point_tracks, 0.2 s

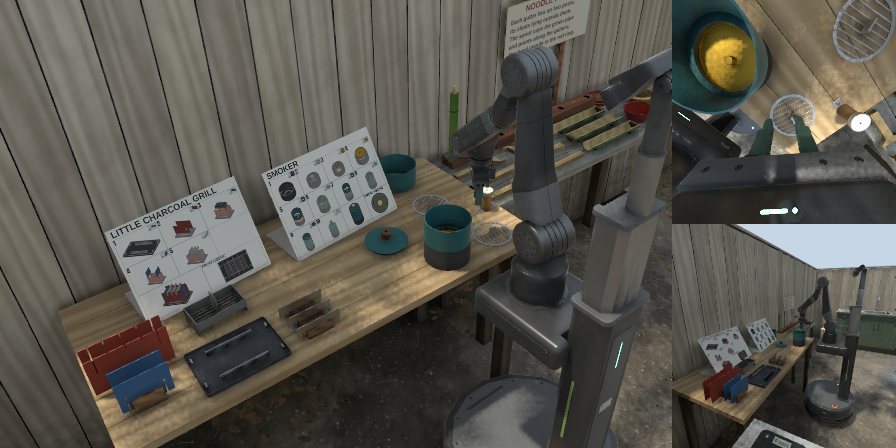R 437 -81 2010, 7 80 60, 8 -60 79, 31. Base. Camera 1331, -8 -80 -60
0: (479.2, 163.4, 1.938)
1: (477.7, 201.4, 1.990)
2: (476.2, 192.0, 2.030)
base: (0.000, 0.000, 0.000)

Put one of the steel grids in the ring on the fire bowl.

0: (488.5, 171.7, 1.966)
1: (488.4, 208.9, 2.018)
2: (484.1, 199.6, 2.058)
